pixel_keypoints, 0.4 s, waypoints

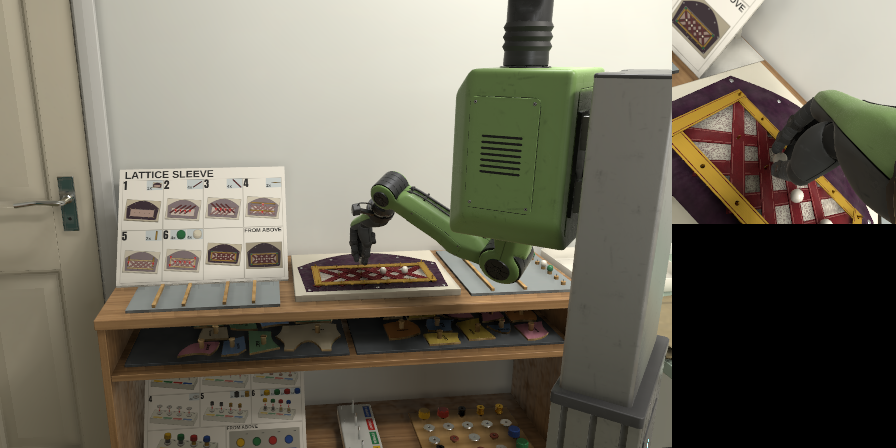R 64 83 1466, -1 95 31, -39 -28 88, 9, tips 14 35 125, 24 58 126, 6 59 125, -10 41 60. Base. Camera 548, 0 -96 -27

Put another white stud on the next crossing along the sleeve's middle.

R527479500527551503523547498t500504499i500497500m500498499r500500500 B500500499
